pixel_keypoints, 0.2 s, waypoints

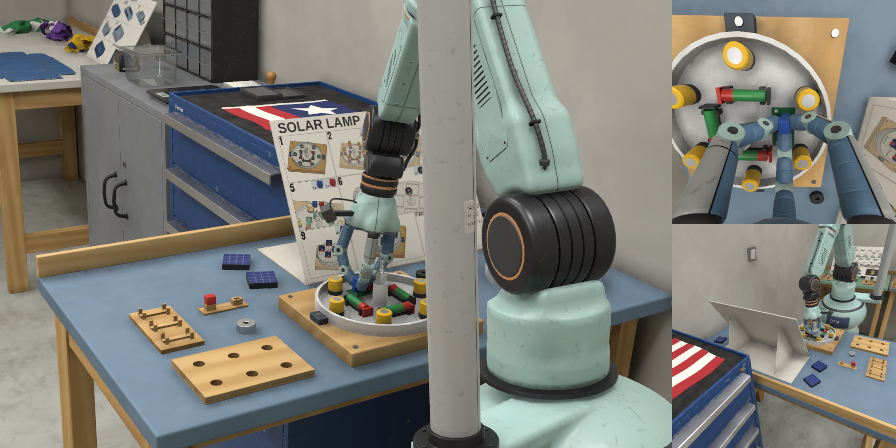R 43 92 1515, -16 95 26, -5 -27 96, 7, tips 0 -13 146, 13 6 145, -6 4 144. Base. Camera 655, 4 -94 -34

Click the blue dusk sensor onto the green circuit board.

R537485501525591504524585499t500513494i485486489m506498497
